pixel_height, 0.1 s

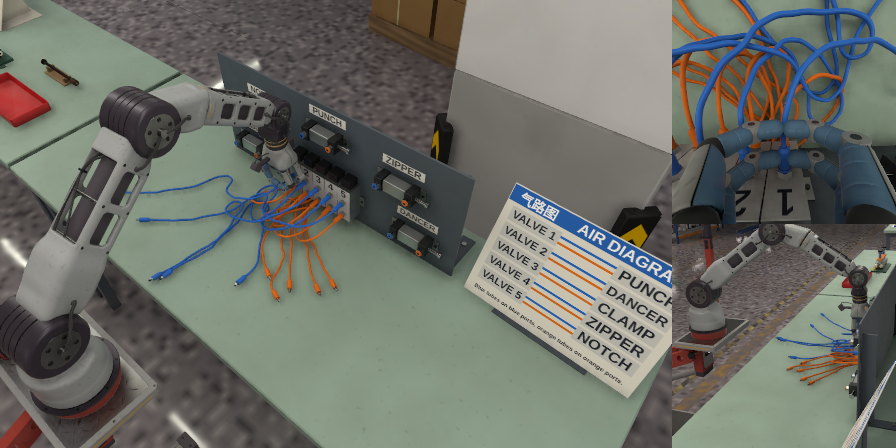R -163 996 1049, 3 100 4, -75 0 66, 0, tips 19 -8 130, 18 7 129, -18 11 131, -18 -11 131. Base. Camera 1089, -2 74 67, 100 2 0

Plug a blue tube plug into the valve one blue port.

R283183094500500500501t500496499i500503500m500499497r500501497 B500500500
